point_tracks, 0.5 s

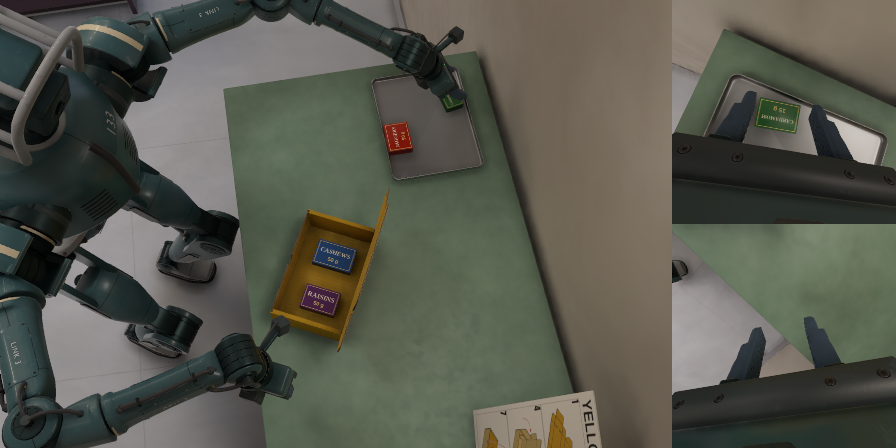R -110 289 1232, 18 41 89, 93 21 -28, 45. L 268 -319 1563, 57 11 82, 35 87 -36, 61. Base. Camera 2215, -2 -37 -93
0: (254.1, 370.4, 1.125)
1: (256.7, 380.4, 1.242)
2: (290.0, 390.6, 1.223)
10: (429.6, 66.0, 1.465)
11: (461.2, 96.2, 1.548)
12: (446.5, 67.8, 1.577)
base: (0.000, 0.000, 0.000)

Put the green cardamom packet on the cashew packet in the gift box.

0: (254.1, 370.5, 1.125)
1: (256.6, 380.4, 1.242)
2: (289.9, 390.6, 1.223)
10: (426.1, 78.3, 1.508)
11: (458.2, 109.9, 1.589)
12: (441.7, 76.7, 1.623)
